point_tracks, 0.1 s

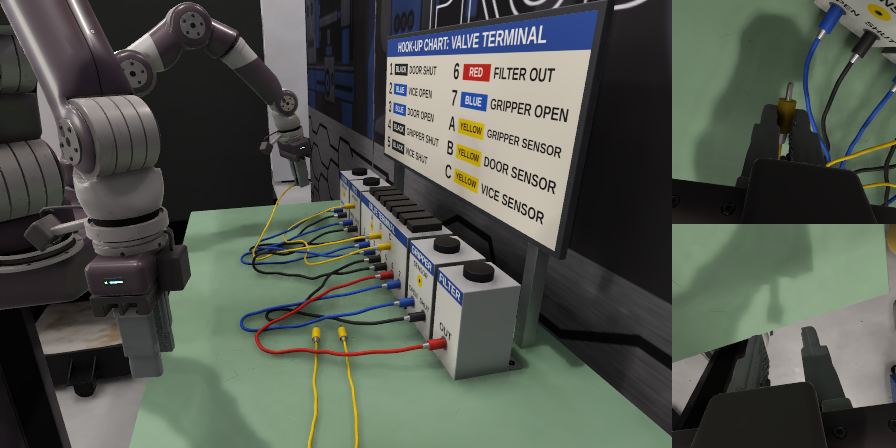R -190 133 450, 1 94 35, 7 35 -94, 30. L -96 -120 1213, 18 86 47, 58 30 -76, 13. Base. Camera 448, -1 -94 -35
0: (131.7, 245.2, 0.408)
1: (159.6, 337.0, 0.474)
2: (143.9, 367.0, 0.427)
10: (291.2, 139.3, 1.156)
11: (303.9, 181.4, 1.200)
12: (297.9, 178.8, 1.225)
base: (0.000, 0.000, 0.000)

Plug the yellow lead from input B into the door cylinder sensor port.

0: (131.8, 245.4, 0.408)
1: (159.6, 337.1, 0.474)
2: (143.8, 367.1, 0.427)
10: (304.9, 141.3, 1.158)
11: (316.2, 183.4, 1.201)
12: (314.1, 181.6, 1.218)
